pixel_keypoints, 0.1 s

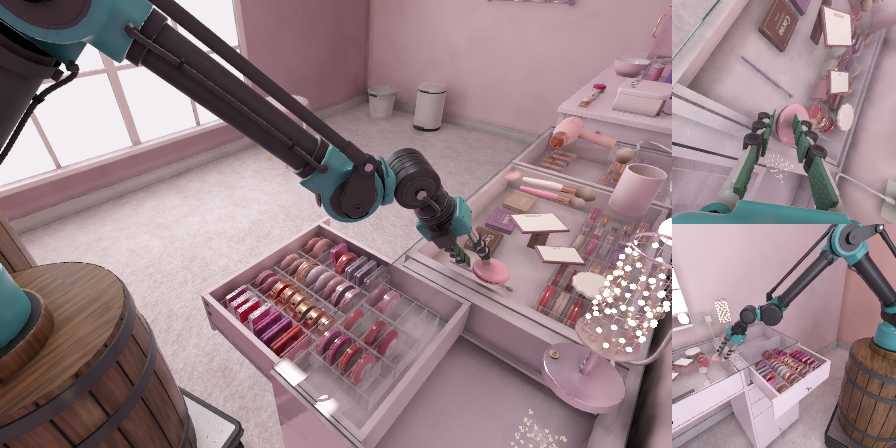R 272 65 714, 61 53 59, 77 -21 -60, 28. Camera 503, -1 -81 -58

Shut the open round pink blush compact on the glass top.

R610498501625549499646545504
